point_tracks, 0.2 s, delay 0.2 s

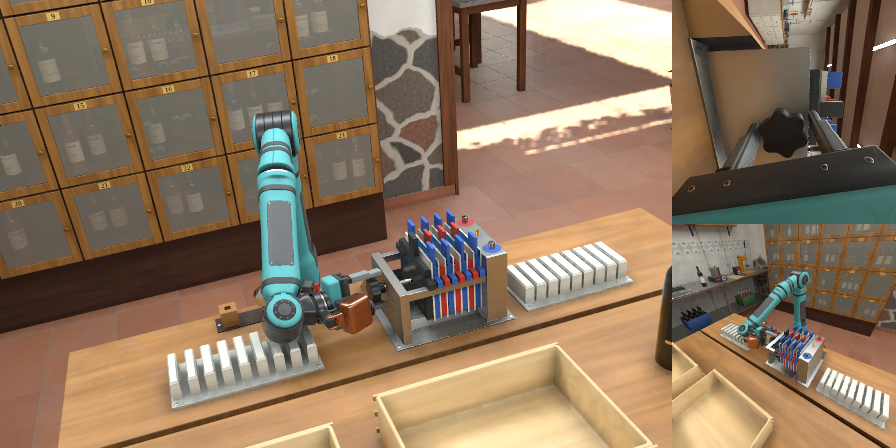R 92 143 1499, 91 -25 32, -16 -94 -29, 66. Base. Camera 1829, -12 -88 -46
0: (327.0, 303.6, 1.461)
1: (379.5, 305.4, 1.511)
2: (373.9, 269.8, 1.487)
base: (0.000, 0.000, 0.000)

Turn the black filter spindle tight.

0: (325.1, 298.2, 1.462)
1: (382.7, 305.5, 1.478)
2: (370.3, 271.8, 1.520)
